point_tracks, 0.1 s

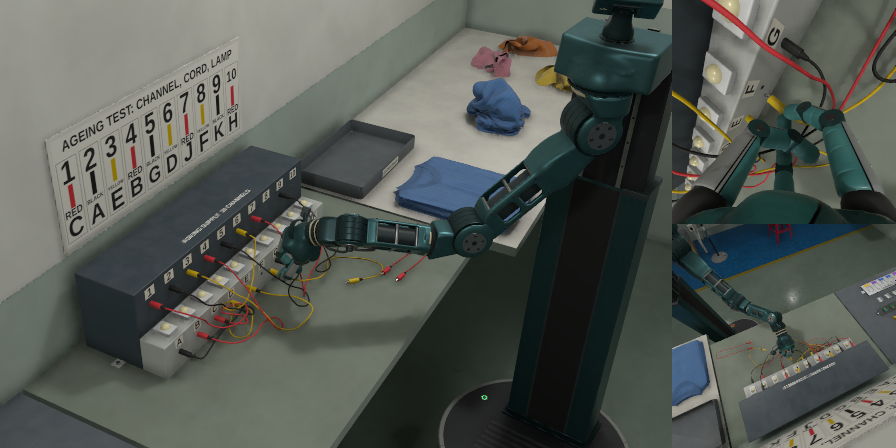R -126 110 1985, -45 61 65, 76 64 -8, 13, tips 0 29 106, 8 4 150, -6 3 149. Base. Camera 2009, 3 -84 -53
0: (302.8, 239.5, 1.907)
1: (275.6, 265.7, 1.986)
2: (286.3, 275.0, 1.983)
3: (0.000, 0.029, 0.106)
4: (0.008, 0.004, 0.150)
5: (-0.006, 0.003, 0.149)
base: (0.000, 0.000, 0.000)

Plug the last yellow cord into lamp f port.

0: (302.9, 239.5, 1.907)
1: (277.8, 267.6, 1.986)
2: (284.2, 273.2, 1.984)
4: (0.000, 0.000, 0.145)
5: (0.004, -0.003, 0.142)
